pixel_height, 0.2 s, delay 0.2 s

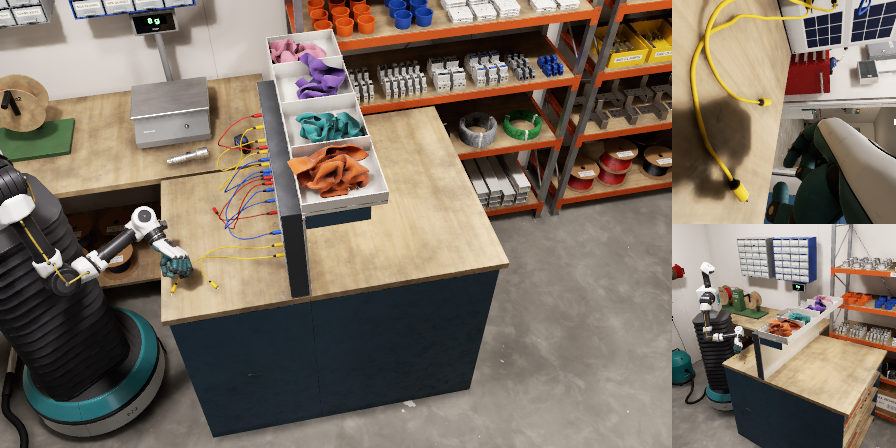R -566 1637 1279, -4 74 -68, 98 -9 -15, 8, tips 18 31 107, 18 63 108, 6 44 74, -10 40 66, -21 39 60. Base. Camera 1691, -2 73 68, 100 3 0

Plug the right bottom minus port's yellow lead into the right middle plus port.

R171282044492501504500t500500500i501500500m500500500r500500500l501500499 B500500500
